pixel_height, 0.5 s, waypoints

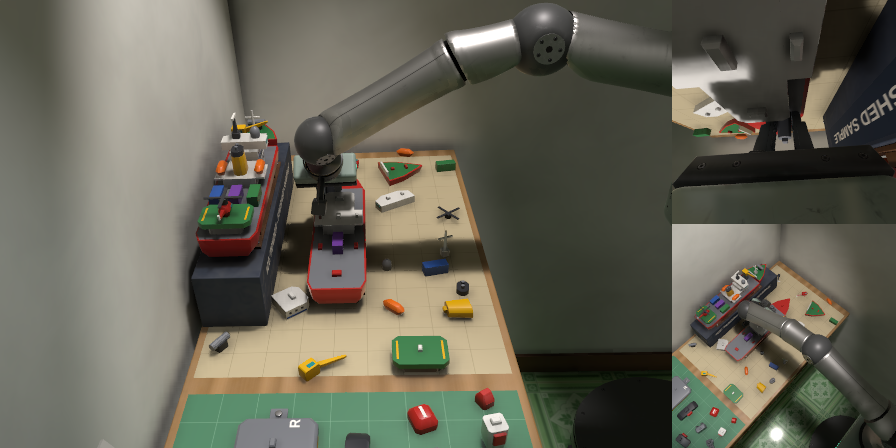R -44 585 1009, 3 77 63, -100 1 4, 19. Camera 649, -3 55 83, 100 6 0

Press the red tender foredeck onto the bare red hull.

R329187066500500500510
